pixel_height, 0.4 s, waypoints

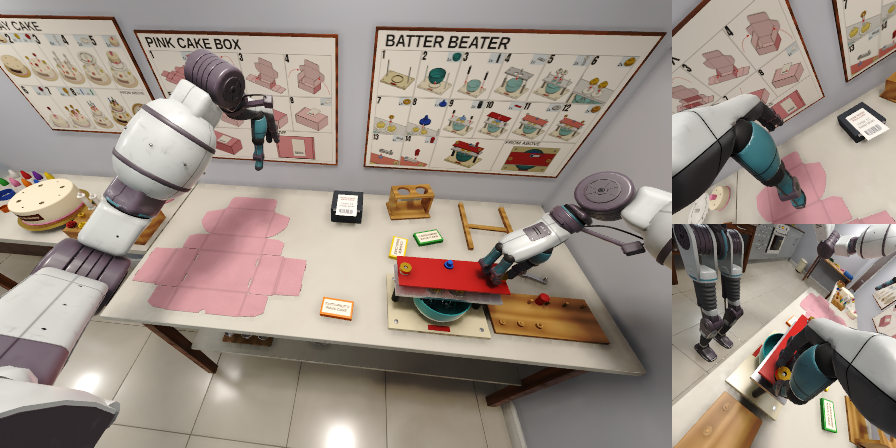R 414 557 351, 2 100 -1, -100 1 -9, 21, tips 21 37 153, 34 78 154, 8 78 154. L -199 400 666, 0 100 0, -12 0 -99, 119, tips 21 13 152, 30 -130 154, 6 -130 154. Base. Camera 749, 0 73 68, 100 0 0

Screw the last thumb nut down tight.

R502273192501506502502t500499500i500502500m500501500 L265149348500500500500 B500500500
